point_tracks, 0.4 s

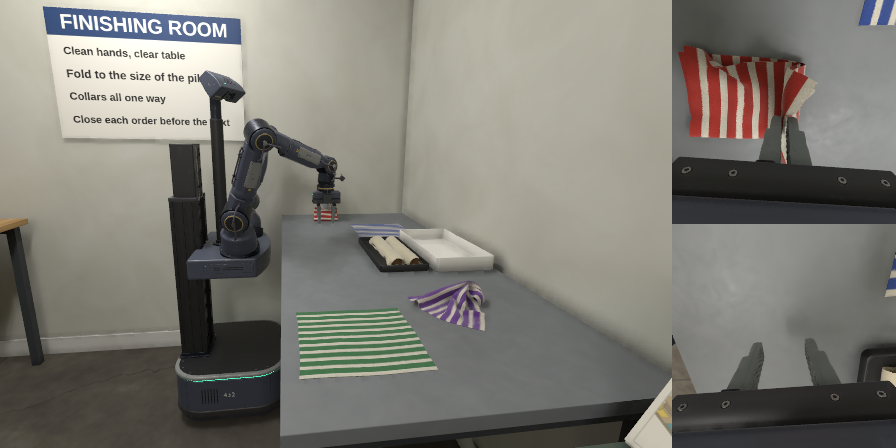R -41 -15 1475, -1 97 22, 99 -2 15, 45. L -53 -92 1855, 0 99 10, 10 10 -99, 5. Base. Camera 401, 1 -97 -22
0: (325.3, 190.3, 1.448)
1: (317.2, 219.5, 1.470)
2: (332.9, 219.1, 1.480)
10: (324.7, 181.9, 1.842)
11: (324.9, 205.3, 1.842)
12: (324.6, 205.1, 1.867)
base: (0.000, 0.000, 0.000)

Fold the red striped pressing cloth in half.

0: (325.3, 190.3, 1.448)
1: (317.2, 219.5, 1.470)
2: (332.9, 219.2, 1.480)
10: (324.6, 182.5, 1.886)
11: (324.9, 205.4, 1.883)
12: (324.7, 205.2, 1.910)
